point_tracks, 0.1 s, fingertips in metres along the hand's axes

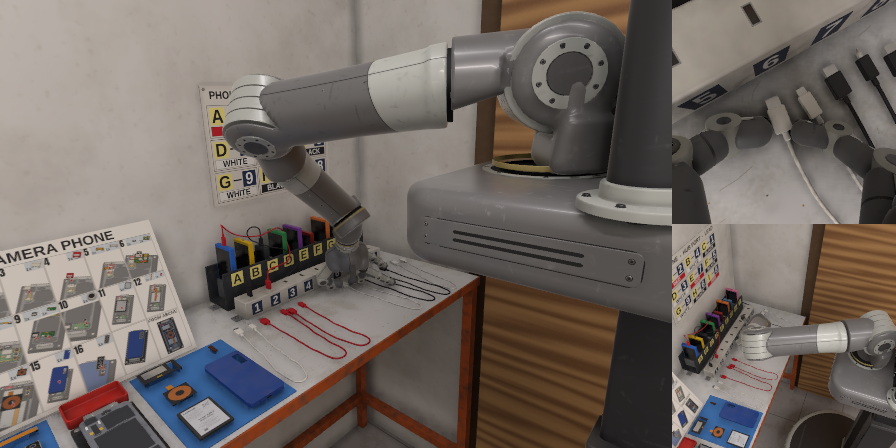R 28 169 1164, 0 67 74, 97 -18 16, 14, tips 0 -22 157, 30 122 159, 0 16 159, -30 124 158. Base. Camera 1267, -4 -96 -27
0: (345.7, 256.9, 1.076)
1: (339.1, 284.3, 1.162)
2: (350.9, 281.8, 1.167)
3 thumb: (0.000, -0.022, 0.157)
4 index: (0.030, 0.122, 0.159)
5 middle: (0.000, 0.016, 0.159)
6 ring: (-0.030, 0.124, 0.158)
base: (0.000, 0.000, 0.000)

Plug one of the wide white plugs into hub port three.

0: (345.7, 257.4, 1.076)
1: (340.1, 284.6, 1.162)
2: (350.0, 282.5, 1.167)
3 thumb: (0.000, -0.019, 0.156)
4 index: (0.030, 0.117, 0.163)
5 middle: (0.000, 0.012, 0.158)
6 ring: (-0.030, 0.121, 0.161)
